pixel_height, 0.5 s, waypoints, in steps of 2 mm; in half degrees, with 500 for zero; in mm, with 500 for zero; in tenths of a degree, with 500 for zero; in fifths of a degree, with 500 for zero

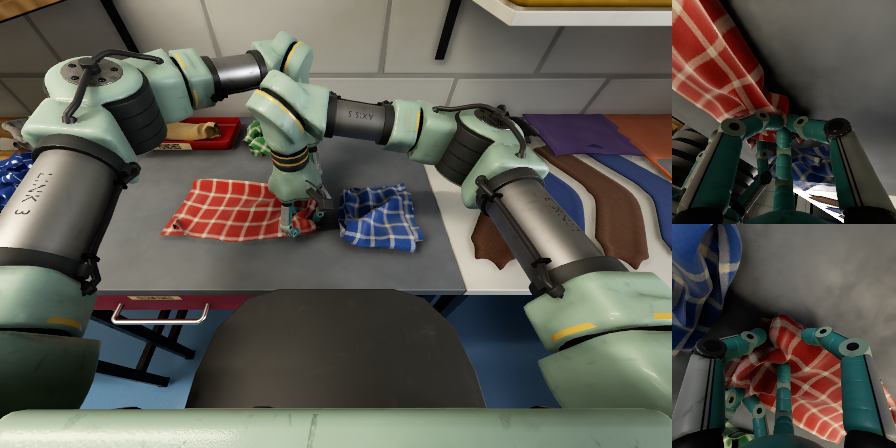R -73 411 337, 0 100 0, -98 0 -19, 46, tips 0 -31 147, 27 16 146, -27 15 146. L -74 399 427, 4 94 -33, 14 32 94, 2, tips 0 9 143, 8 -4 142, -7 -4 141. Base. Head 0 52. Camera 1207, 0 79 62, 100 0 0

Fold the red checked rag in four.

R301219396500500500491t500506498i494497498m507497498 L303184404500500500514t500482488i475514480m523513481 B500500500
